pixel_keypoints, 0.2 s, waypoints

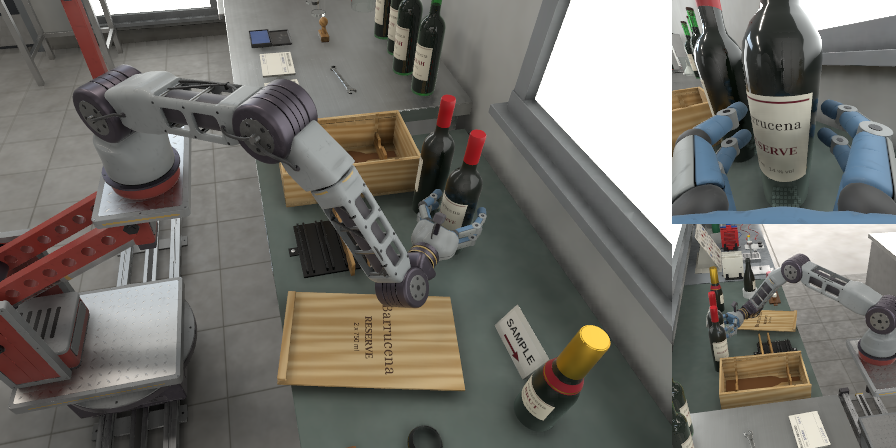R 263 -32 1005, 56 -60 57, 83 41 -38, 82, tips 18 -49 147, 18 50 146, -18 49 146, -18 -50 147. Base. Camera 835, 1 -68 -73

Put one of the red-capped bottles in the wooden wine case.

R596529498599465497639490501t500503500i500495500m500494500r500505500 B500501500
